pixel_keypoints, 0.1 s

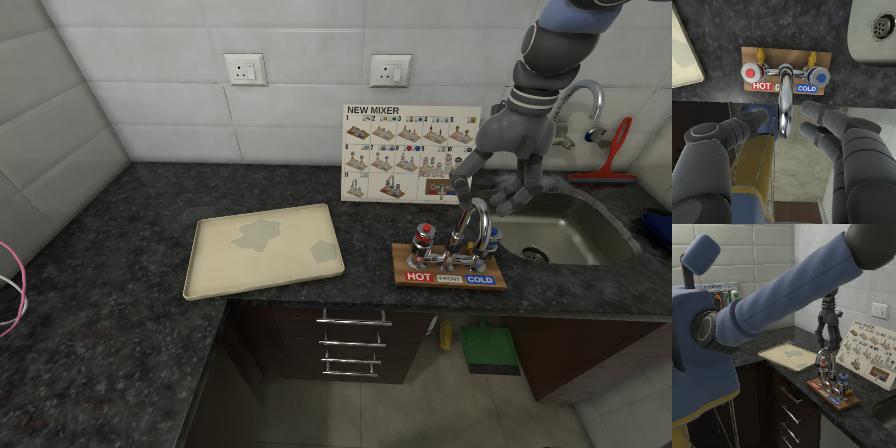R 283 -44 549, 0 71 70, 100 5 -5, 41, tips 0 -32 176, 15 31 178, -15 32 178. Base. Head -6 44. Camera 619, 0 -72 -70

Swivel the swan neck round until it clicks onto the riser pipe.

R674371486630457489666459488t500499500i500500500m500499500 B500500500 E501500
